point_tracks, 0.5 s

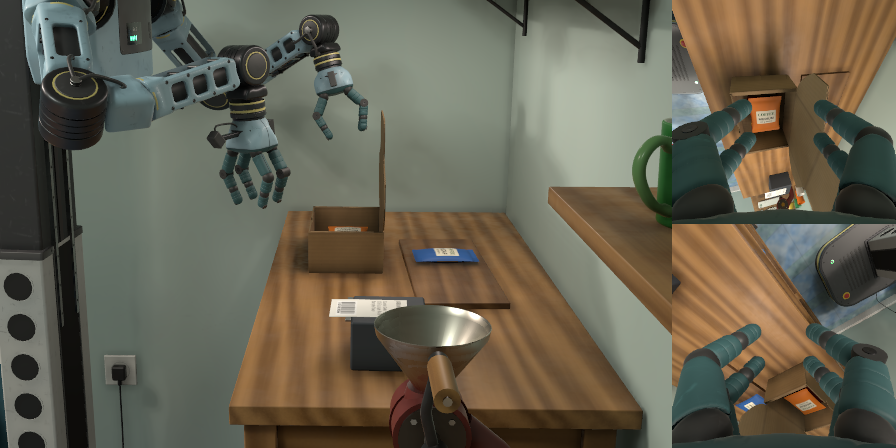R -135 -49 1525, 8 96 27, -78 -11 62, 41, tips 19 -29 131, 19 28 131, -19 28 131, -19 -28 131. L 20 -206 1944, 26 97 4, 97 -25 -3, 57, tips 19 35 131, 19 -38 131, -19 -37 131, -19 39 131. Base. Camera 524, 0 -97 -25
0: (248.6, 125.0, 1.492)
1: (269.1, 196.1, 1.507)
2: (243.4, 192.9, 1.544)
3: (0.019, -0.029, 0.131)
4: (0.019, 0.028, 0.131)
5: (-0.019, 0.028, 0.131)
6: (-0.019, -0.028, 0.131)
10: (330.1, 74.3, 1.938)
11: (361.3, 123.5, 1.943)
12: (327.2, 132.5, 1.945)
13: (0.019, 0.035, 0.131)
14: (0.019, -0.038, 0.131)
15: (-0.019, -0.037, 0.131)
16: (-0.019, 0.039, 0.131)
base: (0.000, 0.000, 0.000)

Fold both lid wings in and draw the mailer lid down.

0: (301.5, 101.0, 1.560)
1: (333.5, 162.3, 1.595)
2: (301.4, 166.9, 1.613)
3: (0.019, -0.028, 0.131)
10: (329.8, 74.3, 1.939)
11: (357.0, 124.5, 1.943)
12: (330.9, 131.5, 1.945)
13: (0.019, 0.026, 0.130)
14: (0.019, -0.025, 0.130)
15: (-0.019, -0.026, 0.130)
16: (-0.019, 0.026, 0.130)
